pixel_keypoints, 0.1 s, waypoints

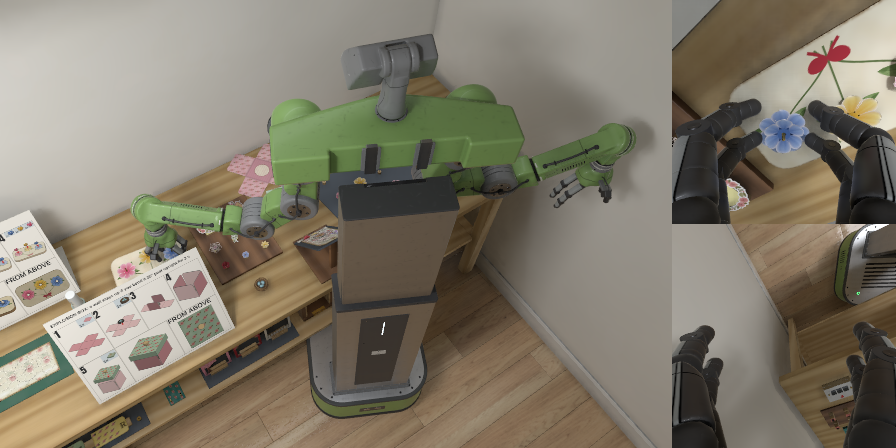R 713 -80 1657, 0 54 84, -99 10 -6, 126, tips 18 -74 147, 18 74 147, -18 74 147, -18 -74 147. L -524 96 1788, 0 54 84, -100 -6 3, 43, tips 18 30 146, 18 -29 146, -18 -30 147, -18 30 146. Base. Camera 1602, 0 -54 -84

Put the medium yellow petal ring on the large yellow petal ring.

R757420500765454500717462500 L323509492321539492344541492t500500500i500499500m500499500r500501500 B500500500
